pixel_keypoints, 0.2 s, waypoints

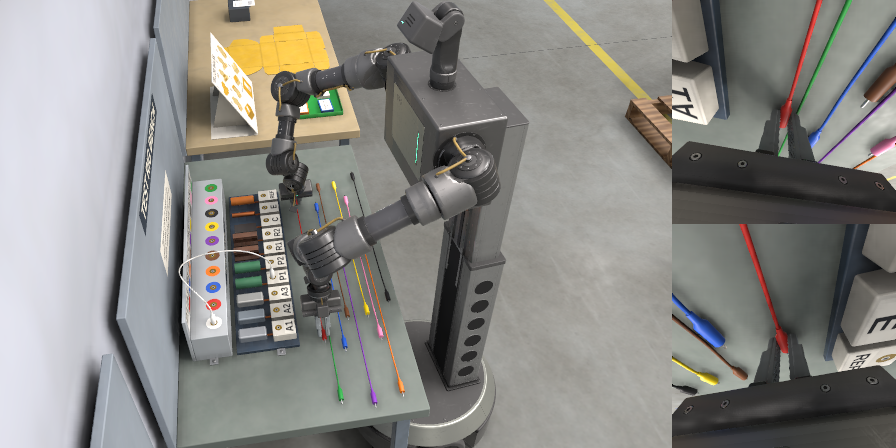R -144 -81 2262, -6 37 93, -98 14 -12, 12. L -36 310 1832, 7 90 44, 98 -14 12, 12. Base. Camera 1494, -2 -73 -68

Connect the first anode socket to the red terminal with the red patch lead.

R458437491461459491455460491 L483602497490653497483655498 B500500500
